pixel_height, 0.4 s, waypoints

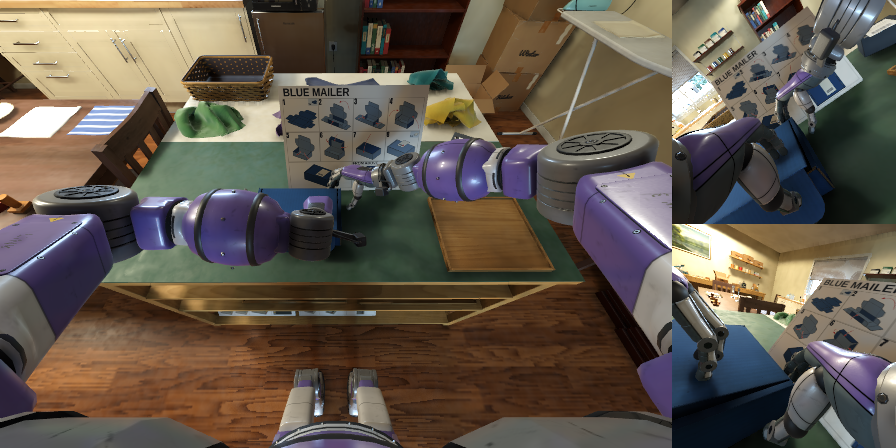R 13 522 435, -41 91 -8, -64 -23 73, 68, tips 15 5 124, 22 86 125, 4 90 125, -12 90 121. L -28 485 306, 0 99 12, 3 12 -99, 57, tips 15 -13 124, 21 -84 125, 4 -86 125, -12 -83 122. Base. Head 0 57. Camera 578, 0 84 54, 100 0 0

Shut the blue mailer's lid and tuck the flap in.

R339195056500500500501t500500500i499503500m500500500r500501501 L324229079496500500507t500506500i500498500m500500501r500496500 B500500500
